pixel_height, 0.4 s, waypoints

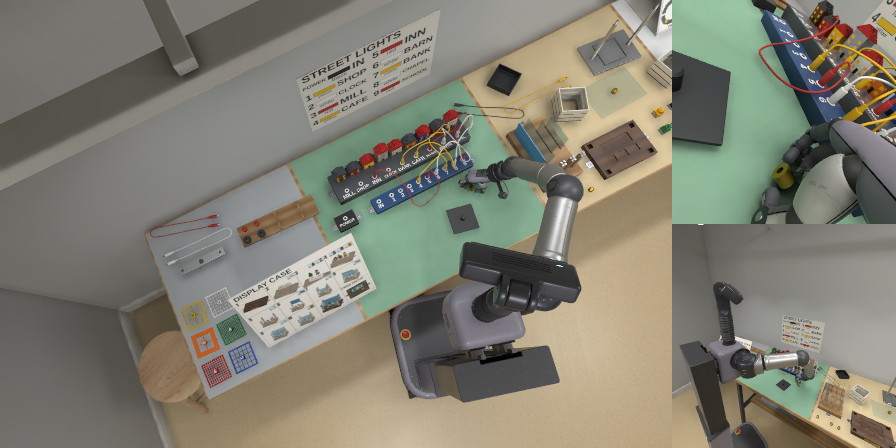R 331 1688 587, -9 97 -22, -94 -1 35, 17, tips 14 19 90, 14 60 92, 5 37 62, -9 33 55. Base. Camera 1687, -9 96 27, 100 9 0

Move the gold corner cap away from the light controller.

R469190000464500512499t500499500i500500500m500500500r500500500 B500500500
